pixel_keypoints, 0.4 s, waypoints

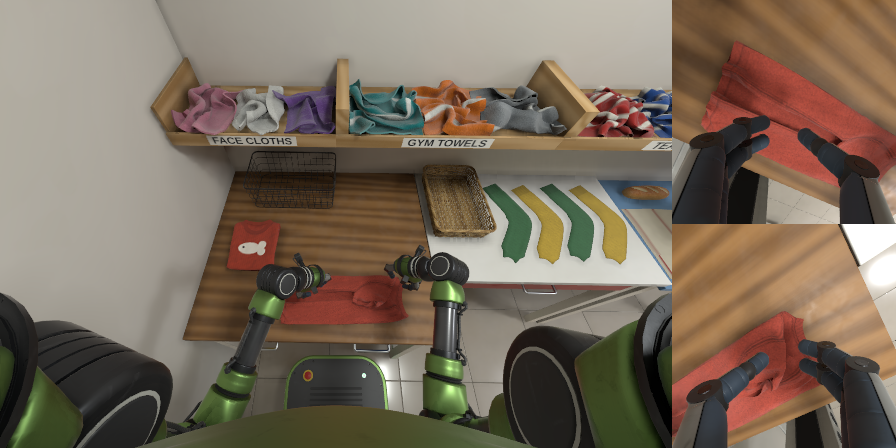R 210 182 840, -1 45 90, 88 44 -20, 32, tips 0 -25 145, 12 24 146, -12 24 146. L -71 204 821, 2 43 90, 91 -39 17, 30, tips 0 24 145, 12 -23 146, -12 -23 147. Base. Head 0 57. Camera 1680, 0 -54 -84

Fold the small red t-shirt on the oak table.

R569544553552569529570572536t500499500i500501500m500500500 L528599481533610479515613485t500502500i500499500m500498500 E500500
